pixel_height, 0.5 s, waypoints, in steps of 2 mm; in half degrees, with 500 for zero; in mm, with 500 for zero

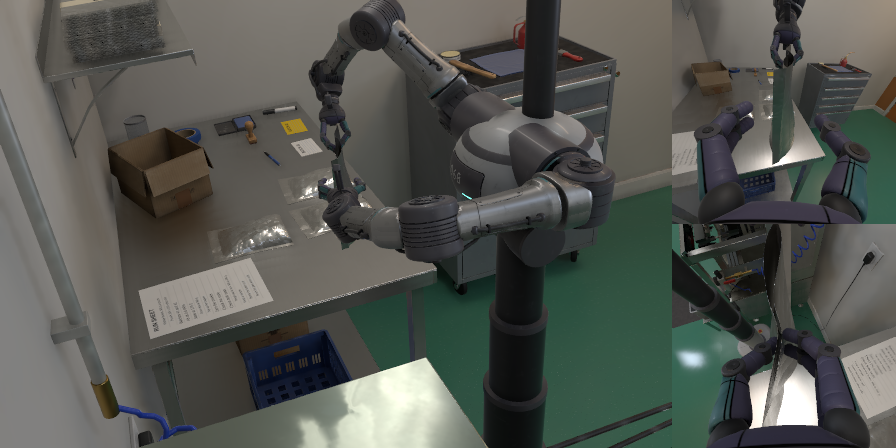R -63 619 1345, 4 67 -74, -100 0 -6, 0, tips 0 -8 95, 8 4 96, -8 3 96. L -54 620 1177, -6 11 99, 100 0 6, 51, tips 0 32 96, 8 -30 97, -8 -30 97. Camera 1900, -5 52 86, 99 10 0

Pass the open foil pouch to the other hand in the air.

R335146640t500502499i500499499m500499499 L338170637496501499491t500495500i500507500m500507500
